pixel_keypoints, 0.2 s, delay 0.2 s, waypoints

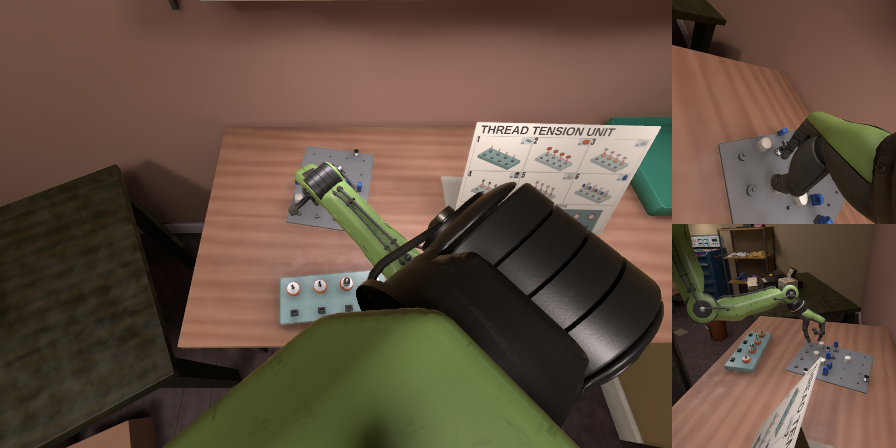R -65 -77 852, 13 40 91, -50 -76 41, 15, tips 15 26 124, 15 68 126, 7 44 74, -10 40 66. Base. Head -40 62. Camera 785, 0 -47 -88

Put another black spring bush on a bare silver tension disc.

R461407542474447540469437535t500500500i500500500m500499499r500500500 B500500500 E504500
